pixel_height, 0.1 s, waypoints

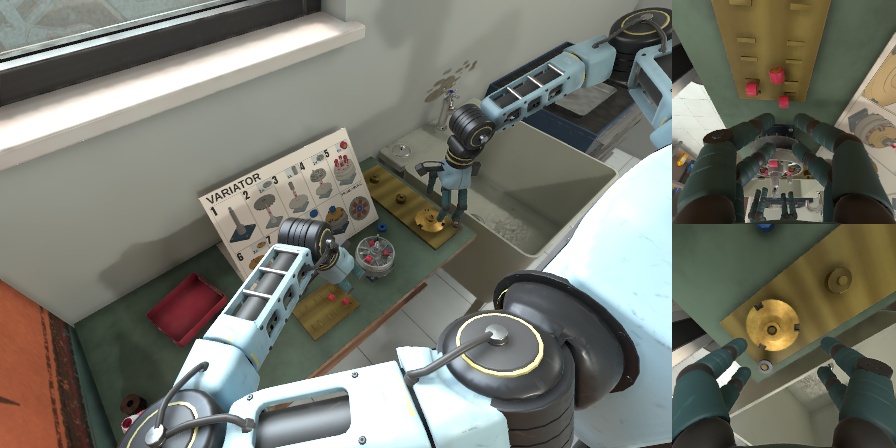R 271 614 566, 0 100 0, -9 0 100, 76, tips 18 -46 131, 19 46 131, -19 46 131, -19 -46 131. L 27 624 373, 31 91 29, -68 0 73, 19, tips 19 18 131, 19 -17 131, -19 -17 131, -19 17 131. Base. Camera 684, 1 78 63, 100 -1 0

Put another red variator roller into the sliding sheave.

R442201071500500500501t500500500i500500500m500500500r500500500 L344274045500500500501t500500500i500500500m500500500r500500500 B500500500
